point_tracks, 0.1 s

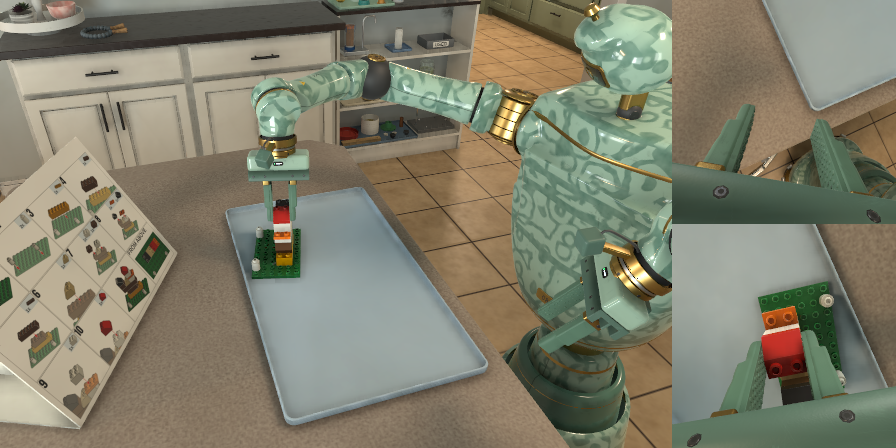R -104 -20 1051, 1 92 39, -100 3 -4, 31. L 282 135 721, -55 58 60, 28 -55 79, 50. Base. Camera 707, 0 -82 -57
0: (277.4, 151.9, 1.004)
1: (293.9, 212.3, 1.052)
2: (267.2, 213.0, 1.050)
10: (628.2, 277.6, 0.649)
11: (548.4, 307.5, 0.749)
12: (549.8, 344.5, 0.694)
base: (0.000, 0.000, 0.000)

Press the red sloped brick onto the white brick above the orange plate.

0: (277.6, 152.2, 1.004)
1: (297.8, 212.5, 1.052)
2: (263.8, 213.5, 1.050)
10: (628.2, 277.7, 0.650)
11: (548.4, 307.6, 0.749)
12: (549.9, 344.6, 0.694)
